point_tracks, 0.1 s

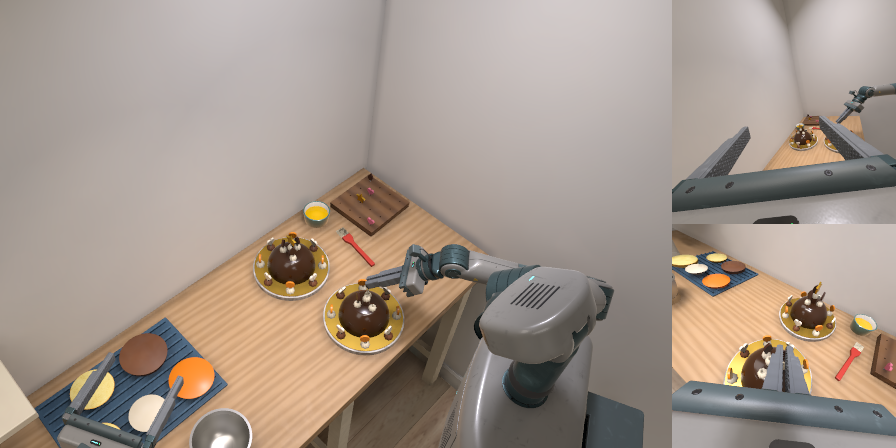R 100 161 1603, -77 26 58, 25 -72 65, 5. L -359 277 1074, 27 -67 70, 95 29 -9, 128. Base. Camera 2342, 5 -66 -75
0: (407.3, 272.0, 1.533)
1: (369.9, 284.6, 1.595)
2: (371.9, 277.4, 1.611)
10: (107.3, 430.7, 0.991)
11: (179.3, 384.2, 1.067)
12: (106.0, 359.3, 1.081)
base: (0.000, 0.000, 0.000)

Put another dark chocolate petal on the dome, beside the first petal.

0: (406.9, 272.2, 1.535)
1: (369.6, 284.9, 1.596)
2: (371.6, 277.5, 1.614)
10: (107.4, 430.8, 0.990)
11: (179.3, 384.3, 1.067)
12: (106.0, 359.3, 1.081)
